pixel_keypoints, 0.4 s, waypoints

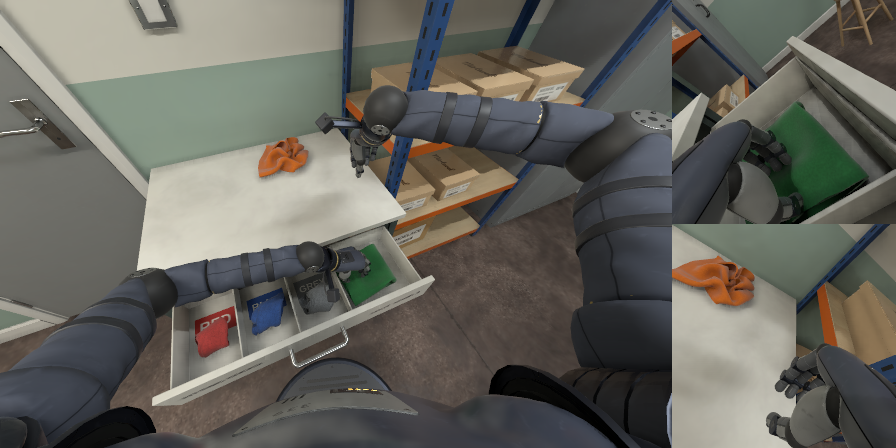R 57 -148 589, 0 62 79, -10 -78 62, 24, tips 15 27 124, 21 66 125, 4 67 125, -13 67 121, -28 68 110. L 59 162 695, 11 58 81, -92 37 -14, 34, tips 15 -22 124, 21 -71 125, 4 -71 125, -13 -72 122, -27 -74 110. Base. Head -5 52. Camera 1355, 0 -62 -79

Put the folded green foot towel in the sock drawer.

R525349500522422504519408496t500500500i500500500m500500500r500500500l500499500 L515552506508584505527572506t500500500m500500500r500500500l500501500 B500500500 E500500
